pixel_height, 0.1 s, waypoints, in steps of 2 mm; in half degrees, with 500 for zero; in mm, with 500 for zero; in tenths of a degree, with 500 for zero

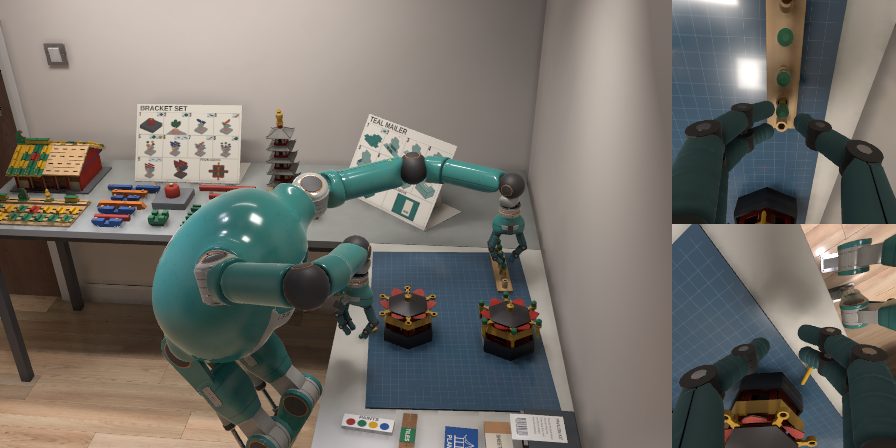R 13 1146 1461, 0 100 0, -82 0 57, 26, tips 0 -22 146, 12 21 147, -12 21 147. L 453 1162 1800, 1 100 0, 100 -1 -8, 17, tips 0 18 146, 12 -17 146, -12 -17 146. Base. Camera 2008, -2 50 87, 100 3 0

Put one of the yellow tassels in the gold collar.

R359324419501526500499t500500500i500500500m500500500 L505257423500500500501t500500500i500500500m500500500 B500500500
